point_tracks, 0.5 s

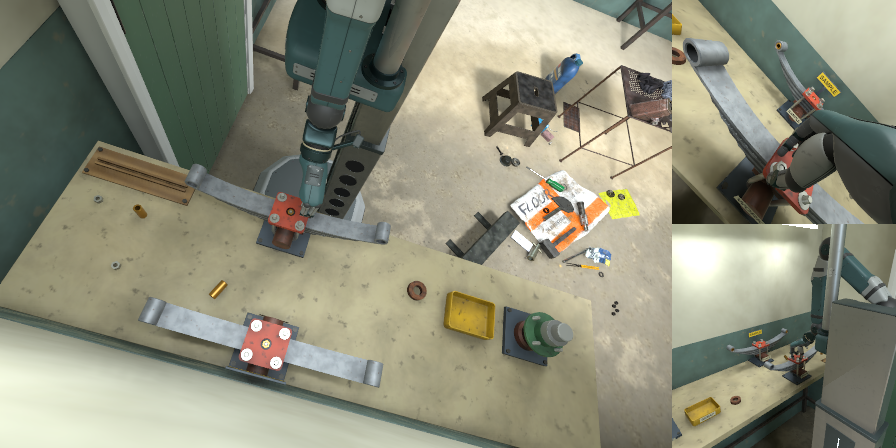R -63 -42 797, -21 36 91, -12 91 -39, 15, tips 12 24 125, 15 64 126, 6 44 74. Base. Camera 866, 21 -36 -91
0: (316.5, 181.1, 0.688)
1: (309.6, 198.5, 0.804)
2: (307.3, 211.8, 0.791)
3: (0.012, 0.024, 0.125)
4: (0.015, 0.064, 0.126)
5: (0.006, 0.044, 0.074)
base: (0.000, 0.000, 0.000)

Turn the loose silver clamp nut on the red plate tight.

0: (306.2, 177.9, 0.686)
1: (300.9, 197.0, 0.801)
2: (298.1, 207.9, 0.790)
3: (0.015, 0.029, 0.125)
4: (0.015, 0.065, 0.126)
5: (0.006, 0.043, 0.073)
base: (0.000, 0.000, 0.001)
